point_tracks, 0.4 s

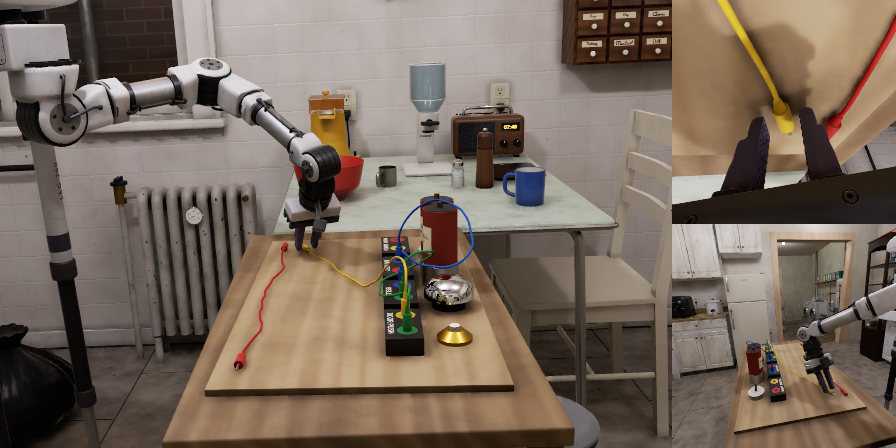R -65 41 1605, -16 73 67, -92 14 -37, 27. Camera 496, -4 -96 -26
0: (312.9, 201.3, 1.524)
1: (315.3, 240.2, 1.613)
2: (295.6, 243.3, 1.596)

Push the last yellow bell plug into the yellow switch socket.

0: (312.9, 204.2, 1.526)
1: (309.8, 243.8, 1.610)
2: (301.4, 245.2, 1.603)
